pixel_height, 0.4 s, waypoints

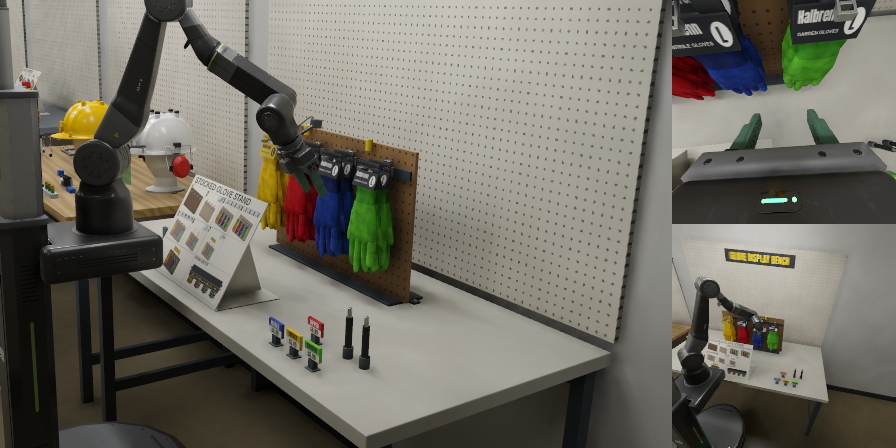R -39 414 1931, 45 86 25, 56 -5 -83, 65. Base. Camera 718, 1 25 97, 100 -4 0

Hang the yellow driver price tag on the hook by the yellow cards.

R307230231488499521500 B500500500
